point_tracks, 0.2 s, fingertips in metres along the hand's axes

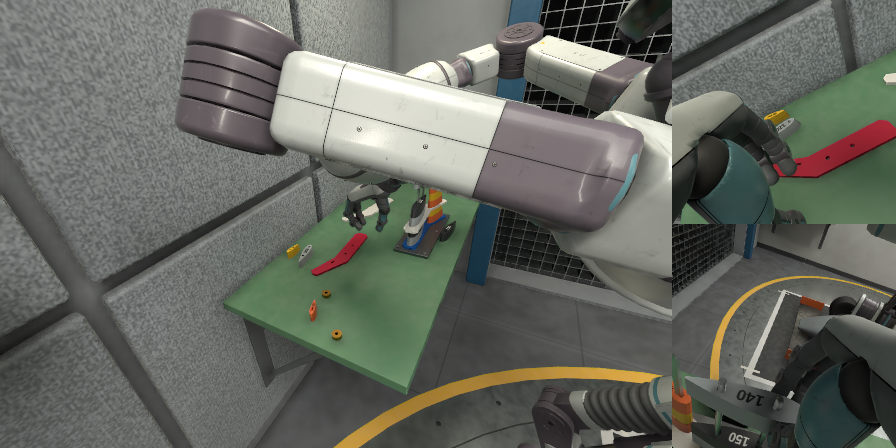R 272 -149 997, 23 73 65, 82 21 -53, 21, tips 21 39 152, 34 81 154, 9 80 153. L 97 0 872, 14 80 58, 87 18 -47, 37, tips 22 -29 153, 34 -86 155, 9 -87 154. Base. Camera 1422, -8 -87 -49
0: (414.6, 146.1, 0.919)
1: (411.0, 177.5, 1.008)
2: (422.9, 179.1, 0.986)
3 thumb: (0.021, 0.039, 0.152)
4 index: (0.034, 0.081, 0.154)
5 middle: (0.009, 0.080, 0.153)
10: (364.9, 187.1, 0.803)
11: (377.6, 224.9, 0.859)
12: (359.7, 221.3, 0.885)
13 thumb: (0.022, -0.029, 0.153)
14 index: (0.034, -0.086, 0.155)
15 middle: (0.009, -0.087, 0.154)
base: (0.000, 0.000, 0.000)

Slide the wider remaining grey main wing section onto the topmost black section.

0: (413.8, 156.3, 0.935)
1: (412.4, 186.6, 1.020)
2: (419.9, 187.8, 1.006)
3 thumb: (0.025, 0.070, 0.140)
4 index: (0.031, 0.064, 0.149)
5 middle: (0.008, 0.066, 0.147)
10: (364.7, 186.9, 0.803)
11: (377.4, 224.7, 0.859)
12: (359.6, 221.1, 0.885)
